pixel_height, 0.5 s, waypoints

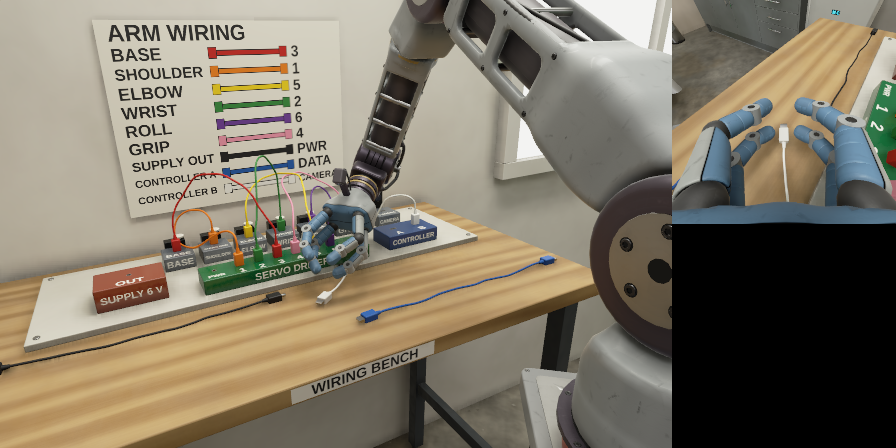R -29 308 681, -41 50 -76, -88 0 47, 24, tips 18 -20 146, 18 20 146, -18 20 146, -18 -19 146. Camera 376, -1 34 94, 100 4 0

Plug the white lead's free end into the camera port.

R325284028502501500502t500499500i500501501m500501501r500498501
